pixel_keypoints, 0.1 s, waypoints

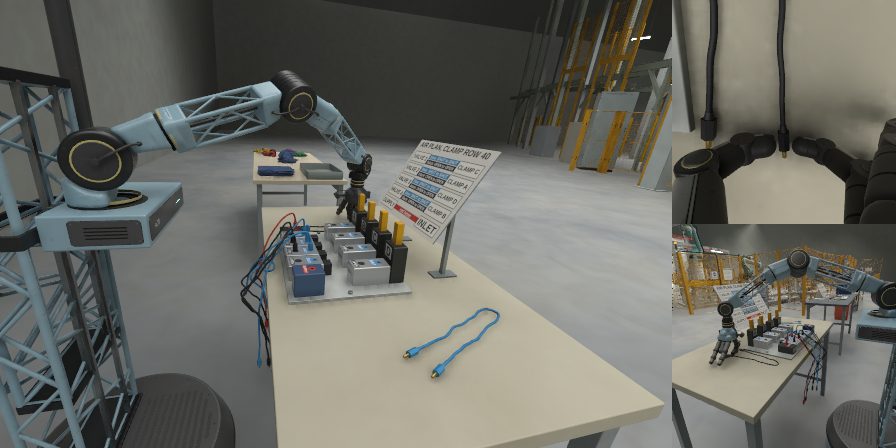R 76 0 1387, -8 92 38, -31 -38 87, 17, tips 0 -21 158, 30 123 159, 0 19 160, -30 119 162. Base. Camera 1309, 5 -94 -32

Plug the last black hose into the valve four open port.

R519461500516500504514497496t500505500i500502498m500495500r500506494 B500500500
